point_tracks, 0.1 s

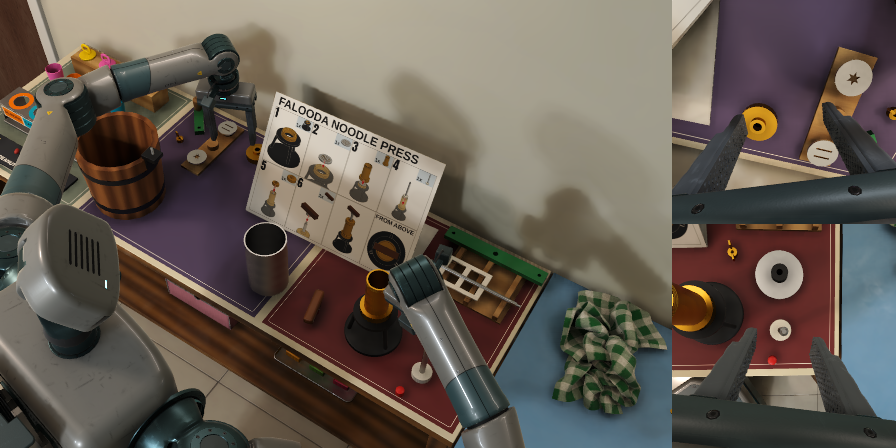R 170 201 1421, 18 43 89, 75 52 -40, 60. L -248 -212 1857, 1 59 81, -99 -13 10, 85. Base. Camera 2198, 2 -63 -78
0: (421.8, 310.1, 1.314)
1: (409.7, 319.0, 1.437)
2: (444.3, 343.9, 1.405)
10: (226.5, 100.1, 1.760)
11: (211.5, 133.0, 1.862)
12: (253.5, 138.2, 1.851)
base: (0.000, 0.000, 0.000)

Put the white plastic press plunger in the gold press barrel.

0: (421.8, 310.2, 1.314)
1: (409.6, 318.9, 1.437)
2: (444.2, 343.9, 1.405)
10: (245.4, 101.2, 1.802)
11: (228.2, 135.8, 1.898)
12: (270.1, 139.2, 1.893)
